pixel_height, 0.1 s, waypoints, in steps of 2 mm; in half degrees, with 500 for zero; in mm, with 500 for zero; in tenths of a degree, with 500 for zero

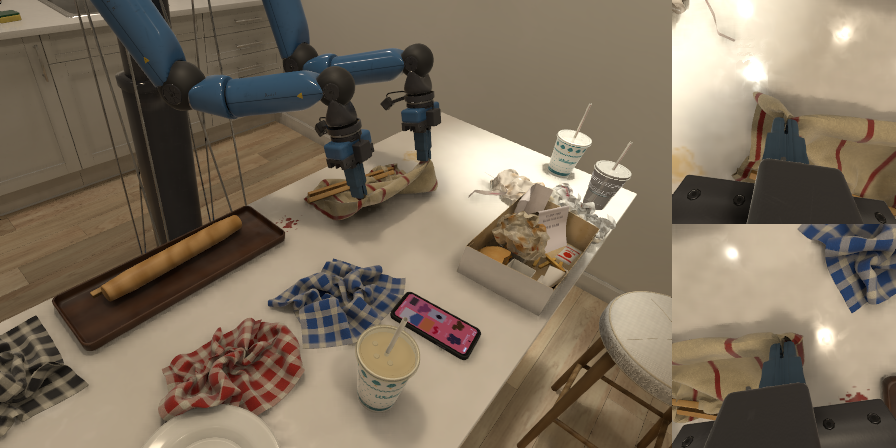R 97 524 771, 31 94 -16, -66 9 -75, 2. L 268 526 952, 24 94 -23, -69 0 -73, 2. Base. Camera 1560, 6 63 78, 100 -9 0

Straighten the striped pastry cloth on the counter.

R367202507495501500498 L430165507498500499498 B500500500
